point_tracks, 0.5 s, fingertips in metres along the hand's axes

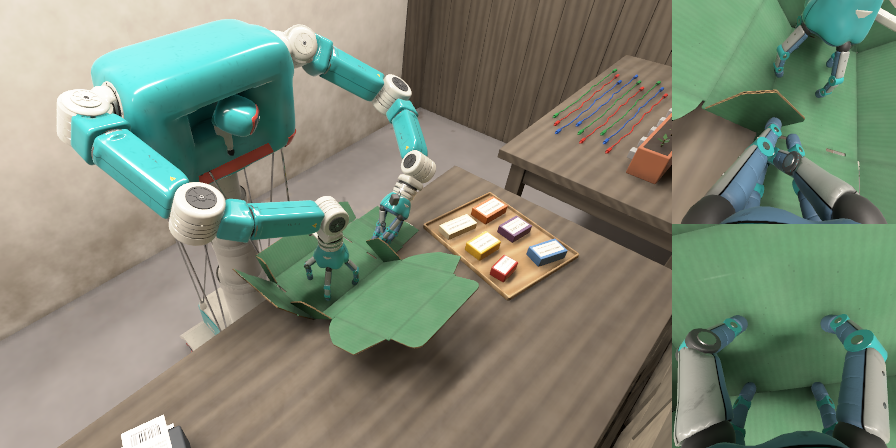R -10 139 1156, 2 74 67, 99 9 -13, 99, tips 0 -56 123, 56 0 123, 0 56 123, -57 0 123. L 111 39 1193, -48 87 7, -77 -38 -52, 0, tips 0 -21 112, 13 0 130, 0 -25 130, -13 0 130. Base. Camera 1676, -2 -74 -67
0: (329.8, 244.4, 1.075)
1: (308.4, 275.2, 1.164)
2: (354.4, 280.3, 1.148)
3 thumb: (0.000, -0.056, 0.123)
4 index: (0.056, 0.000, 0.123)
5 middle: (0.000, 0.056, 0.123)
6 ring: (-0.057, 0.000, 0.123)
10: (399.8, 197.7, 1.185)
11: (374.6, 236.4, 1.188)
12: (380.0, 239.2, 1.198)
13 thumb: (0.000, -0.021, 0.112)
14 index: (0.013, 0.000, 0.130)
15 middle: (0.000, -0.025, 0.130)
16 ring: (-0.013, 0.000, 0.130)
base: (0.000, 0.000, 0.000)

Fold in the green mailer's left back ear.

0: (329.4, 248.0, 1.084)
1: (307.8, 278.3, 1.173)
2: (353.3, 283.7, 1.157)
4 index: (0.058, 0.000, 0.123)
6 ring: (-0.053, 0.000, 0.125)
10: (406.5, 195.1, 1.193)
11: (382.3, 234.2, 1.195)
12: (386.5, 236.1, 1.210)
13 thumb: (0.000, -0.023, 0.110)
14 index: (0.021, 0.000, 0.131)
15 middle: (0.000, -0.022, 0.131)
16 ring: (-0.018, 0.000, 0.131)
